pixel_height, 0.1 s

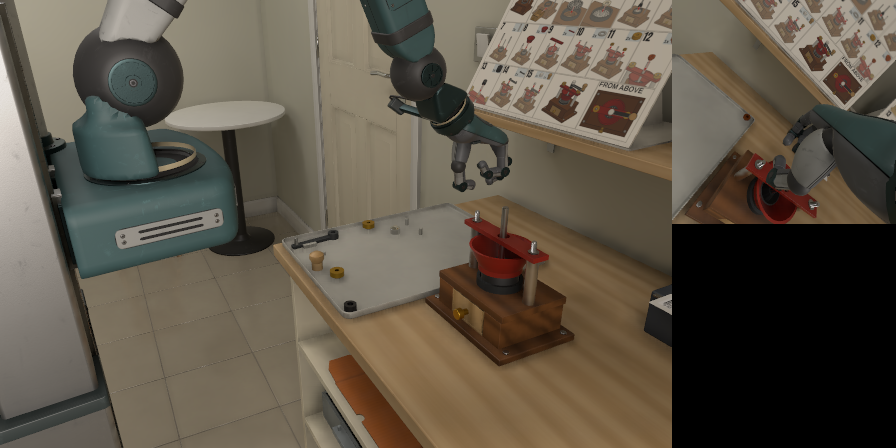R 220 315 836, 7 100 3, 92 -8 38, 10, tips 18 29 106, 18 65 108, 7 43 74. Base. Camera 525, -2 40 92, 100 4 0

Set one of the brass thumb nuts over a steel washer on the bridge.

R481181222500500500499t500500500i500500500m500500500 B500500500
